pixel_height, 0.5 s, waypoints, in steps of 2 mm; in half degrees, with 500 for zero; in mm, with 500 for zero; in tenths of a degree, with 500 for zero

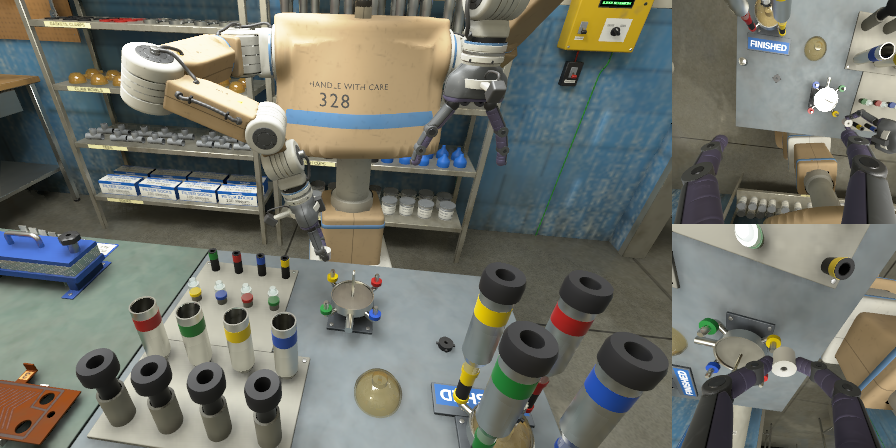R -15 488 653, 34 94 5, -13 0 99, 20, tips 0 -19 145, 0 18 146. L 216 226 574, 0 100 0, -100 0 -4, 126, tips 0 75 146, 0 -74 147. Base. Camera 1357, 1 54 84, 100 -3 0

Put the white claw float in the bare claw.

R352250460500500500485t500514494i500478490 L459157566500500500500 B500500500
